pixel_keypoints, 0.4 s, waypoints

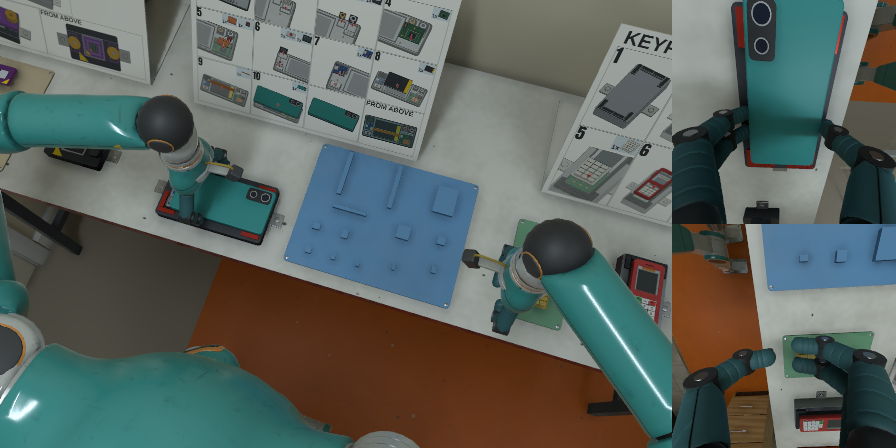R 244 105 864, 1 32 95, 30 -91 31, 15, tips 0 -17 130, 12 15 131, -12 15 131. L -216 -50 981, 2 34 94, -29 90 -32, 73, tips 0 46 145, 12 -44 146, -12 -44 146. Base. Camera 1794, -1 -33 -94

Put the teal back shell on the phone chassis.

R687576500661624499666586501t500500500i500501500m500500500 L353407504362485506378423501t500491499i500507500m500507500 B500500500
